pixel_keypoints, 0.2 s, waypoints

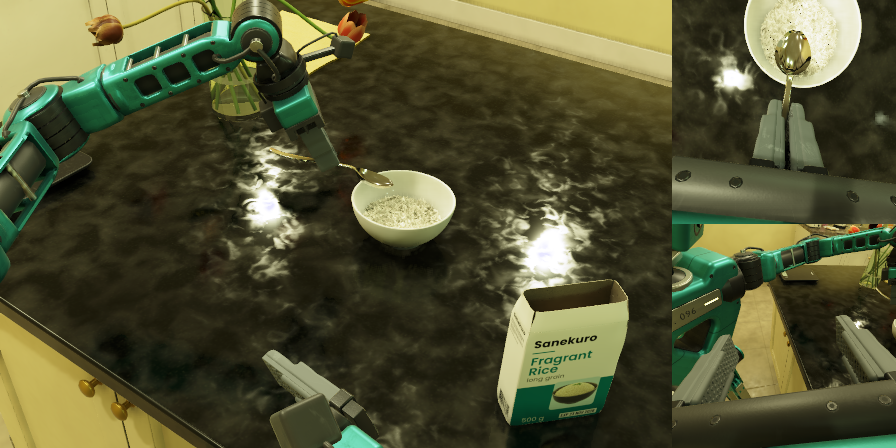R -72 132 505, -60 -27 76, 71 -61 34, 94. L -14 -92 1075, 40 69 61, 17 60 -79, 8. Camera 716, 0 -80 -60

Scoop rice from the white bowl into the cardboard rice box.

R498905500 L460298502493410506490398500
